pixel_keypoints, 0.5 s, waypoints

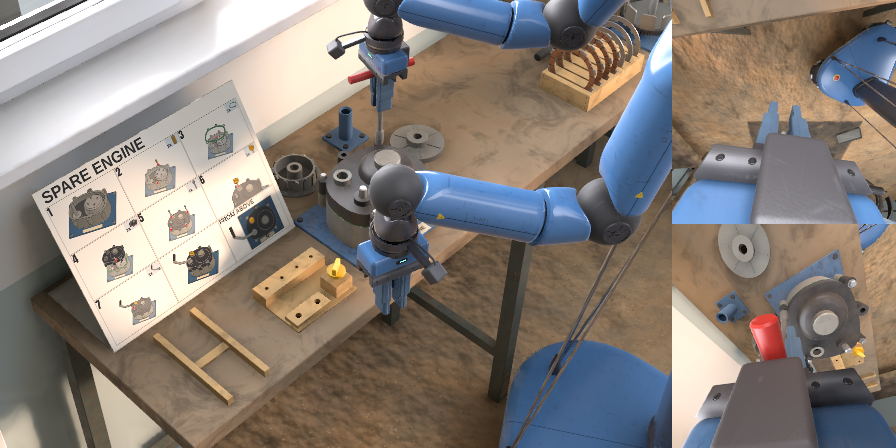R 83 -224 1960, 0 72 69, 45 62 -64, 10. L 83 115 1628, 0 72 69, 88 -33 33, 19. Base. Camera 1402, 0 -72 -70

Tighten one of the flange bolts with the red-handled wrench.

R546235500543311499545321501 L556528500
